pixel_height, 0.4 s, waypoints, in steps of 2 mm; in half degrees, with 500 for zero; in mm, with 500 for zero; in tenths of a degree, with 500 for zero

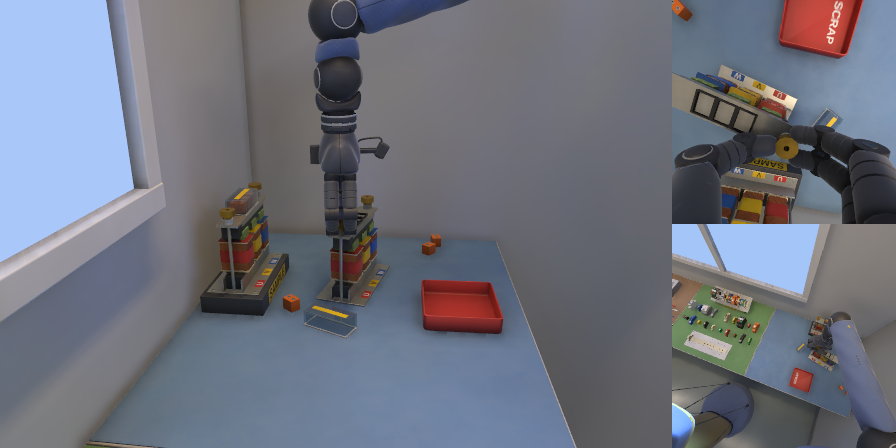R 4 329 894, 0 100 0, 2 0 -100, 11, tips 0 -18 158, 15 16 160, -15 16 160. Base. Camera 1322, 0 34 94, 100 1 0

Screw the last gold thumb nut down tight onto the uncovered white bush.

R340227497500590500489t500518489i500486492m500485492 B500500500
